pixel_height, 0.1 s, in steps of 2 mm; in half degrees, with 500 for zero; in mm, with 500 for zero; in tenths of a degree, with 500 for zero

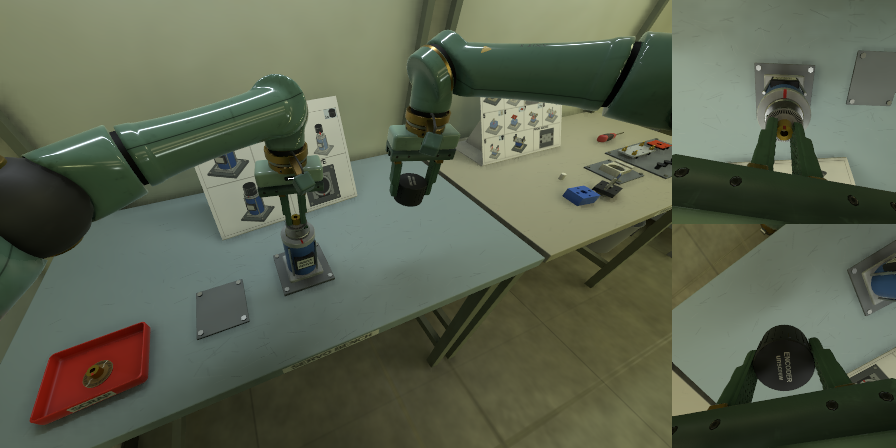R 149 302 425, 0 100 -2, -100 0 -7, 57. L -81 343 384, 0 100 -1, -98 0 -20, 17. Base. Camera 1357, 0 69 73, 100 0 0

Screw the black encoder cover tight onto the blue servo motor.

R409187528500500500488 L295219503500500500484 B500500500
